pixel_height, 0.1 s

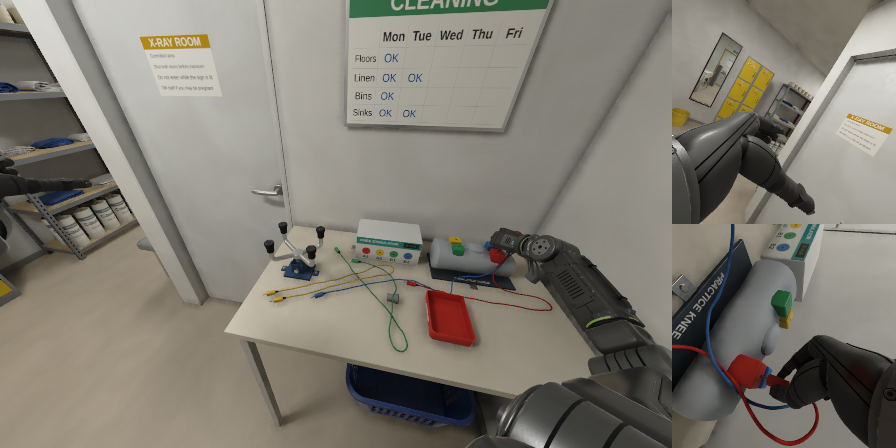R 545 462 580, 56 57 60, -74 1 68, 3, tips 13 28 104, 13 49 105, 6 38 53, -8 36 47, -18 35 42. L -402 111 293, 2 18 98, 97 23 -6, 81, tips 13 10 103, 18 -89 104, 3 -89 105, -11 -90 102, -24 -88 86. Base. Head -28 33. Camera 605, 0 55 84, 100 0 0

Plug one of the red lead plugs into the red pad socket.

R500246137500500500497t500508498i501492497r500500500l501499501 L042174493 B500500500 E501501
